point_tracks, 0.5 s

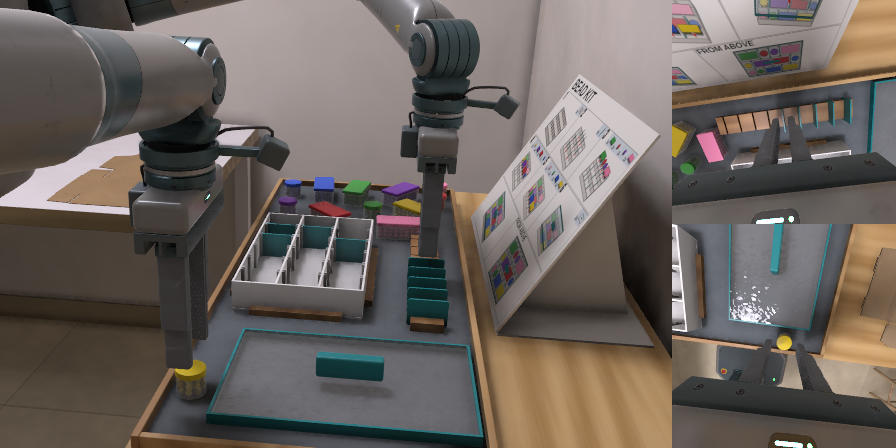R -146 115 732, -3 93 36, -10 35 -93, 45. L 124 27 1000, -3 94 35, -9 35 -93, 16. Camera 1228, 4 -94 -35
0: (181.9, 226.4, 0.690)
1: (195.8, 323.9, 0.763)
2: (176.7, 356.9, 0.702)
10: (434.0, 157.0, 0.958)
11: (427.2, 248.1, 0.983)
12: (426.6, 238.1, 1.017)

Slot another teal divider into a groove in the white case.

0: (182.1, 226.4, 0.690)
1: (196.0, 323.9, 0.763)
2: (176.9, 356.9, 0.702)
10: (432.5, 175.1, 0.966)
11: (425.8, 265.0, 0.992)
12: (425.3, 254.5, 1.025)
